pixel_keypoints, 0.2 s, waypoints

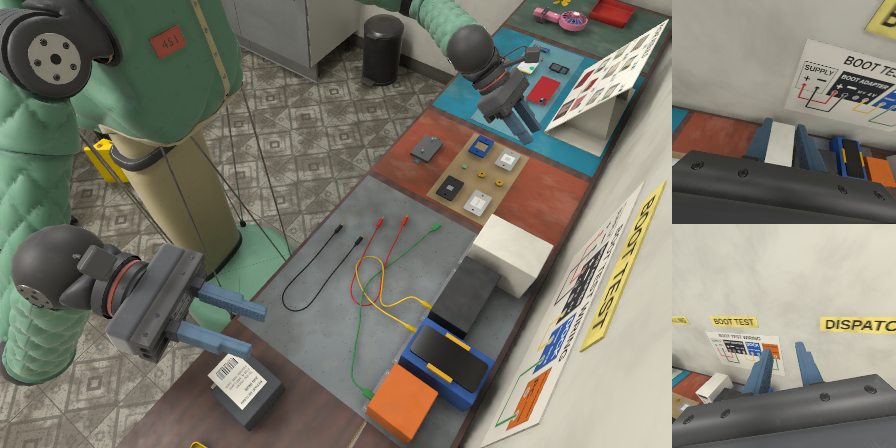R -92 110 442, 95 31 -4, -27 74 -62, 32. L 395 -187 865, 66 72 22, -59 68 -44, 32. Base. Camera 1058, -1 -56 -83

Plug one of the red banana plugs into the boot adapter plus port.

R355610559463620582453682587 L658292500 B500500500
